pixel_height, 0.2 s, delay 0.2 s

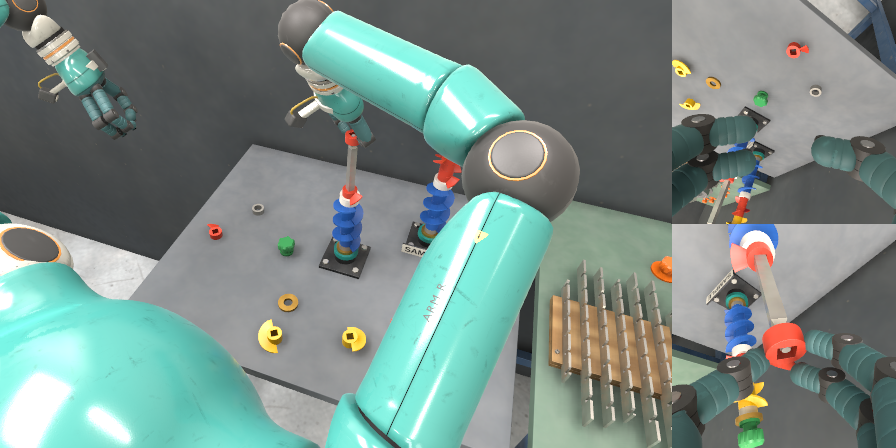R 46 433 626, 31 86 41, -53 -20 82, 17, tips 0 -18 145, 12 21 147, -12 11 145. L -356 484 697, 49 87 -6, -19 18 97, 32, tips 0 25 130, 12 -24 131, -12 -24 130. Base. Camera 763, 2 72 69, 100 -3 0

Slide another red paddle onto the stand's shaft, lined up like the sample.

R354157274500500500485t500507498i500488496m500500500 L131126279500500500501t500500500i500500500m500500500 B500500500
